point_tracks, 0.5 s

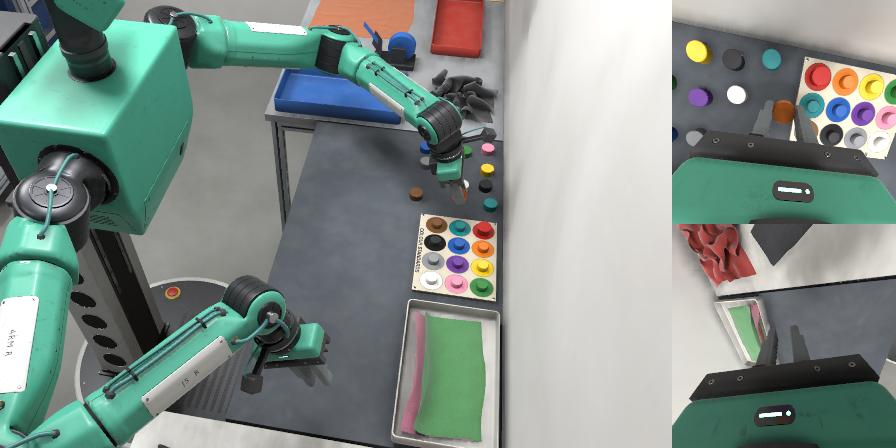R -30 252 1032, 42 65 63, -89 16 43, 20. L 283 -70 1427, 34 67 67, -18 74 -65, 31. Base. Camera 1092, 0 -66 -75
0: (282.1, 337.1, 0.956)
1: (327.5, 375.7, 1.023)
2: (306.2, 377.2, 1.040)
10: (447.7, 153.0, 1.348)
11: (458.6, 200.1, 1.411)
12: (459.8, 184.2, 1.444)
base: (0.000, 0.000, 0.000)

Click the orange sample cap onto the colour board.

0: (282.0, 337.4, 0.956)
1: (327.4, 376.0, 1.023)
2: (306.1, 377.4, 1.040)
10: (468.2, 184.7, 1.294)
11: (478.9, 231.1, 1.359)
12: (479.5, 215.9, 1.388)
